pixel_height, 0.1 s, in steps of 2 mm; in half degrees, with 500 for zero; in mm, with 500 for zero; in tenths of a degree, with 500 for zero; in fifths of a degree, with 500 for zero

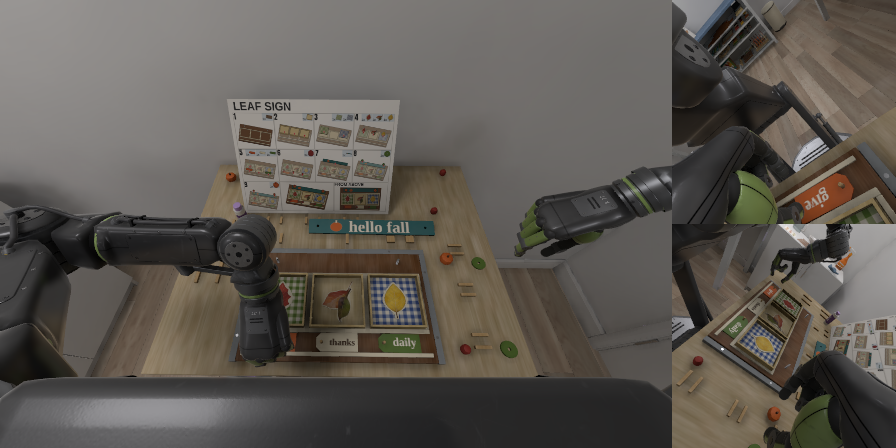R 360 409 217, 0 100 -1, -100 0 1, 19, tips 15 23 124, 16 71 126, 6 43 75, -10 40 66, -21 39 59. L -123 511 86, 6 100 6, -3 -6 100, 18, tips 15 -23 124, 15 -70 125, 6 -43 74, -10 -40 66, -21 -39 60. Base. Head 0 56. Camera 1406, 0 83 56, 100 0 0

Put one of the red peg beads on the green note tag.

R534250498500500500542t500474501i504525501m498525542r500500500l501500500 L269338448500500500499t500500500i500501500m500500499r500500499l500500499 B500500500 E501500
